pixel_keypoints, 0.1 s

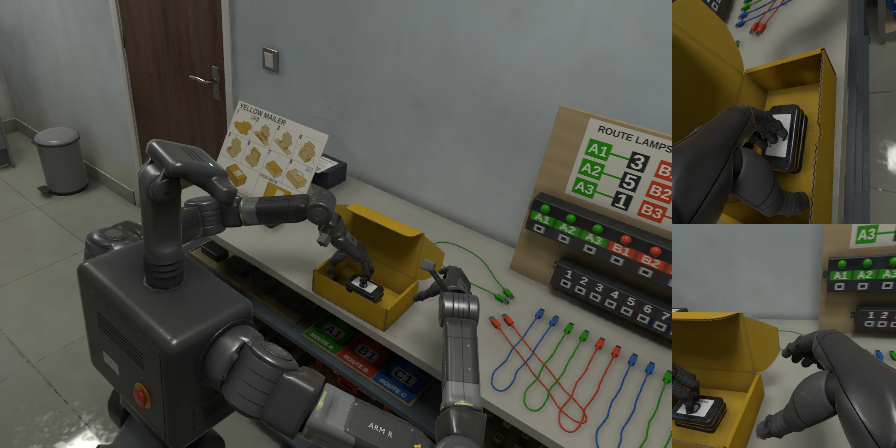R 223 144 1242, -41 22 89, 72 -52 46, 85, tips 15 -2 126, 21 97 126, 4 99 126, -12 99 121, -28 100 105. L 29 145 1414, -19 82 54, -98 -19 -6, 71, tips 15 -4 124, 22 -89 126, 4 -90 125, -13 -90 122, -28 -92 108. Base. Camera 1805, 7 -84 -54

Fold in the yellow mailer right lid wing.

R638589516586612505614575514t500497499i500502500m500500500r500501500l500500501 L519529503491577502526588503t500500500i500500500m500497501r500501500 B500500500
